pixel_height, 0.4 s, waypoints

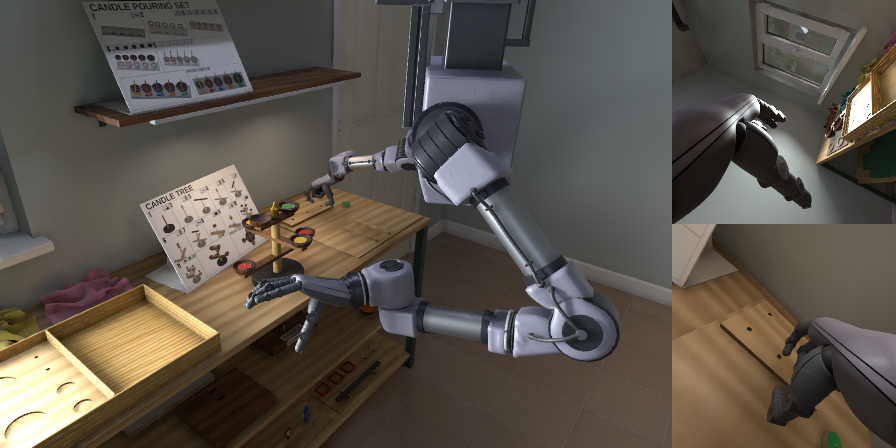R -54 779 1761, -2 100 1, -87 -3 49, 29, tips 15 16 108, 24 76 110, 5 43 74, -11 40 66, -27 38 59. L -100 541 697, -66 61 -44, 74 62 -25, 96, tips 15 12 123, 26 -105 124, 5 -106 125, -16 -106 122, -40 -102 103. Base. Camera 851, 1 44 90, 100 -1 0

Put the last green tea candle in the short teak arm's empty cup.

R319203072500500500499t500500500i500500500m500500500r500500500l500500500 L276323309500500500500t500500500i500500500m500500500 B466439500
